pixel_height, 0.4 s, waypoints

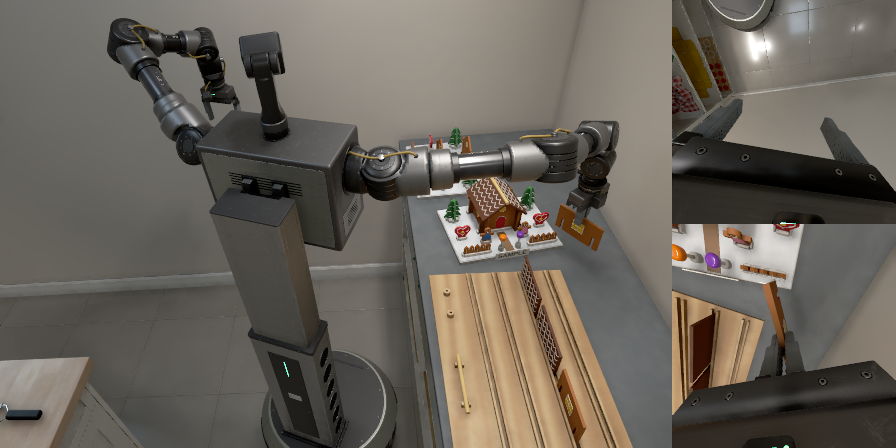R 614 1015 1056, 2 100 1, 85 -2 52, 6. L -481 852 1538, 0 100 1, -93 0 37, 110. Base. Camera 1189, -7 67 74, 100 10 0

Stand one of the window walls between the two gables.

R579217172499500501498 L226117331499500500500 B589500500
